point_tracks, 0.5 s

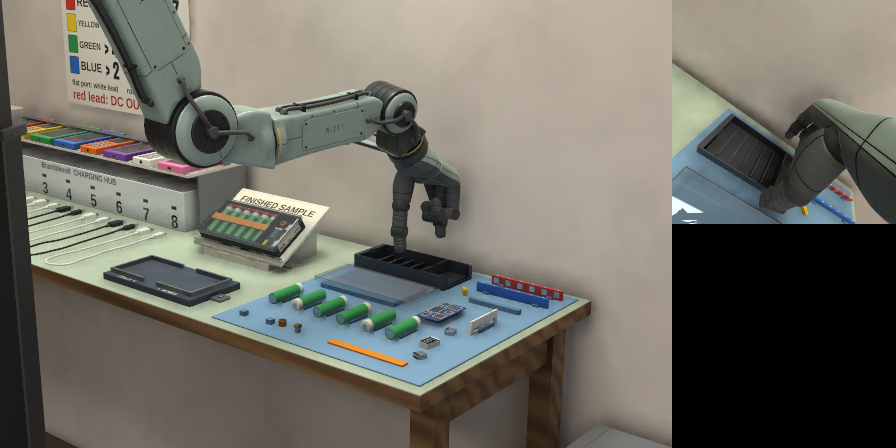R 141 18 1821, -1 96 26, 65 -20 74, 63, tips 20 0 148, 20 112 150, 8 53 90, -13 49 80. Camera 596, 0 -96 -28
0: (422.3, 163.2, 1.789)
1: (405.3, 239.2, 1.790)
2: (434.7, 229.0, 1.852)
3: (0.020, 0.000, 0.148)
4: (0.020, 0.112, 0.150)
5: (0.008, 0.053, 0.090)
6: (-0.013, 0.049, 0.080)

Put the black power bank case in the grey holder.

0: (421.2, 169.5, 1.801)
1: (404.7, 245.1, 1.804)
2: (434.3, 234.0, 1.864)
3: (0.020, 0.001, 0.149)
4: (0.020, 0.111, 0.150)
6: (-0.013, 0.049, 0.079)
